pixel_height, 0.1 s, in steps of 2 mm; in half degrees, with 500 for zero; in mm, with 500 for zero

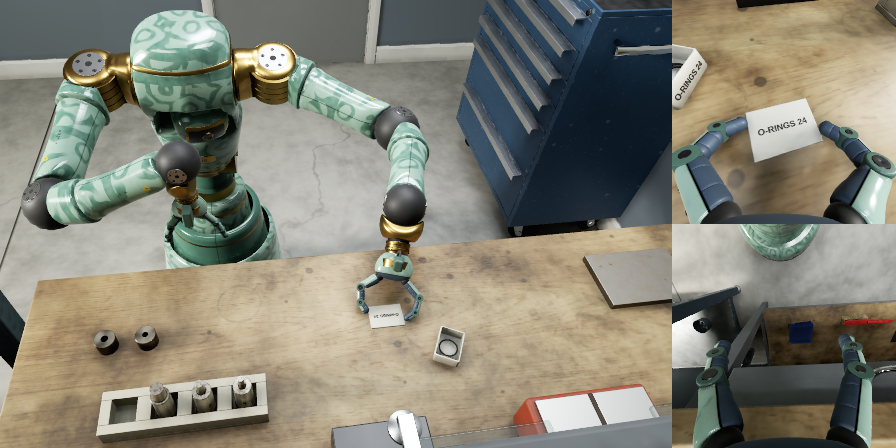R -218 715 604, 0 100 0, 99 0 15, 83, tips 0 -50 96, 0 49 97. L 103 681 425, -15 61 -78, -98 0 19, 53, tips 0 32 88, 0 -32 88. Camera 1585, 3 74 67, 100 -4 0

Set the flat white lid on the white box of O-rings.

R196235435 L385317450501500499496t500500499i500503498
